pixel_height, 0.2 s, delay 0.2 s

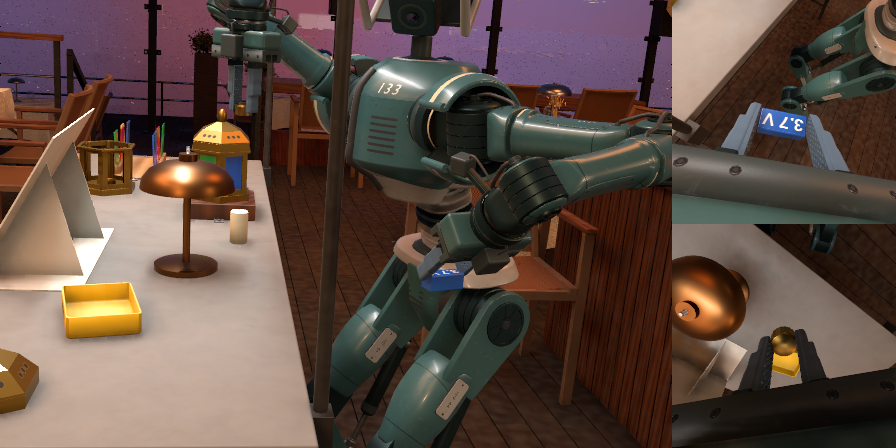R -144 151 1383, -1 100 1, 81 1 -59, 26. L 164 313 1048, -32 66 67, 90 -1 44, 51. Base. Camera 485, 2 24 97, 100 -6 0

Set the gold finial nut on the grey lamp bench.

R244161239499511501474 L444267172500500500490 B500500500
